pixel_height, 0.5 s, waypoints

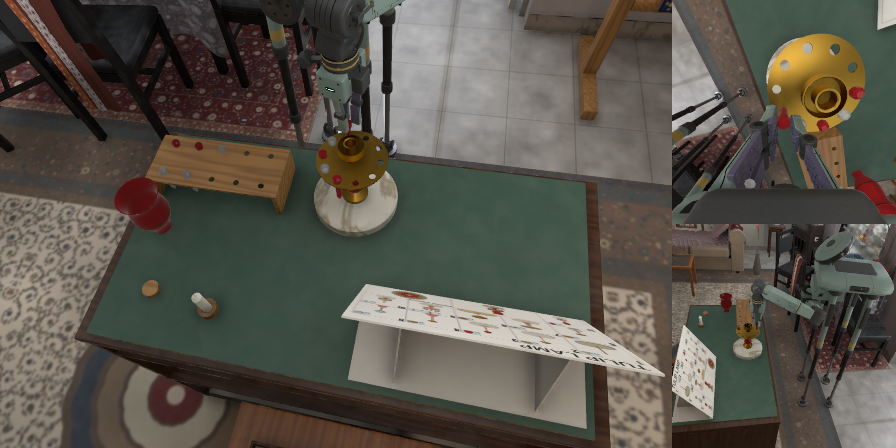R -41 697 610, 0 100 1, -48 1 -88, 16. Base. Camera 920, -8 88 48, 100 9 0

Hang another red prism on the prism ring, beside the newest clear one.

R347129191499501500497 B500500500
